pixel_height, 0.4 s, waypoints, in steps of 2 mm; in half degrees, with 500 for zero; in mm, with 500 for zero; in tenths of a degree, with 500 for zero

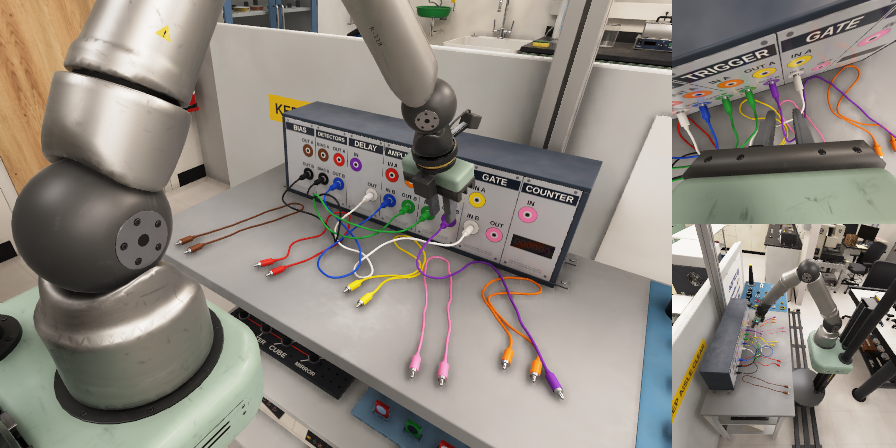R 196 366 630, 28 93 25, 67 0 -74, 24. Base. Camera 1306, 0 53 85, 100 -1 0

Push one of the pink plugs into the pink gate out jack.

R437230469500580501500 B500500500
